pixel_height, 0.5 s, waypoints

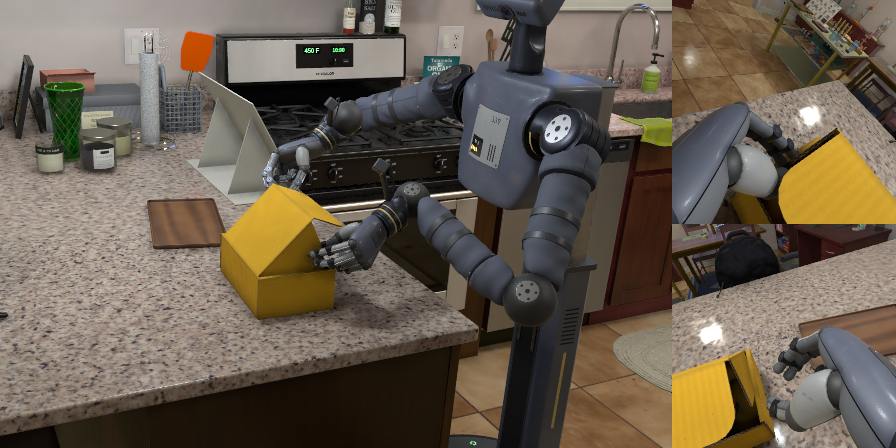R -82 573 1735, -14 72 -68, -98 0 20, 26, tips 15 27 124, 24 67 125, 7 67 125, -10 40 66, -22 39 60. L 0 619 1477, -89 45 6, 0 -14 99, 2, tips 16 -36 124, 24 -53 126, 6 -53 124, -10 -42 58, -22 -41 53. Base. Camera 735, 2 35 94, 100 -6 0

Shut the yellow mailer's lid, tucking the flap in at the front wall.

R279174216549452505540t500480500i500519500m500519500r500500500l500500500 L316255115500500500498t500495499i498507498m500502500l501500499 B500500500
